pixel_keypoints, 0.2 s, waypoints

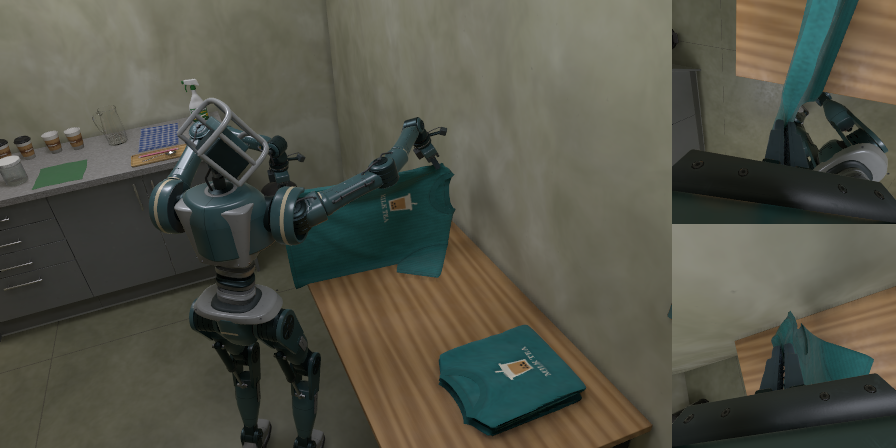R 385 -227 1971, 51 58 63, 24 61 -75, 4. L -190 -106 1888, 7 76 64, 26 61 -75, 4. Base. Camera 2095, -10 -82 -56

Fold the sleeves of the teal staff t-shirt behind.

R581370494593400493595403498 L436404502441444507441442502 B500500500
